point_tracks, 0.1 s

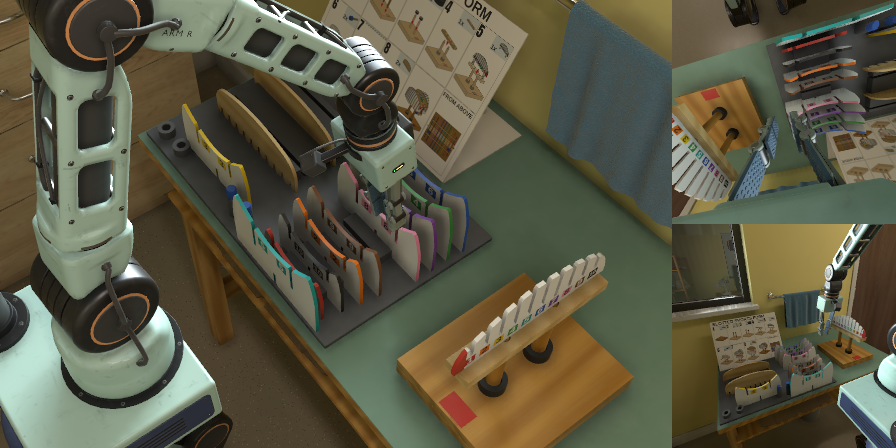R 71 -20 1205, 15 51 84, -59 -63 50, 24. Base. Camera 1195, -1 -61 -80
0: (376.1, 158.6, 1.104)
1: (396.0, 218.7, 1.194)
2: (376.2, 198.8, 1.216)
base: (0.000, 0.000, 0.000)

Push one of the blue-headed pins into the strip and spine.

0: (340.5, 150.4, 1.131)
1: (364.8, 207.7, 1.223)
2: (345.9, 188.4, 1.245)
